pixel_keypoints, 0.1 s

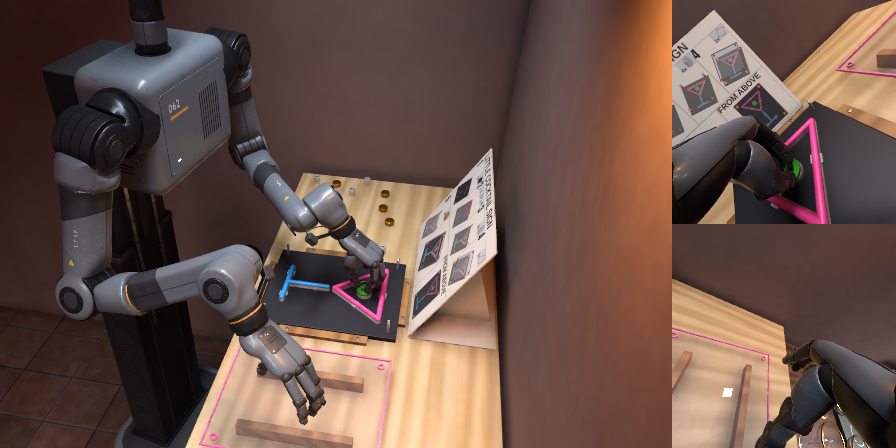R -80 274 1039, -1 80 60, 80 36 -48, 96, tips 17 -13 122, 29 106 123, 6 107 125, -18 107 121. L 63 140 1437, -2 81 59, -94 -22 27, 9, tips 17 -34 123, 25 -59 125, 6 -60 124, -13 -40 66. Base. Camera 1006, 1 -81 -59

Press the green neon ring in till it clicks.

R449667500t500500500i500500500m500500500r500500500 L528532504521590503530594505t500498500i500501500m500501499r500499499 B500500500
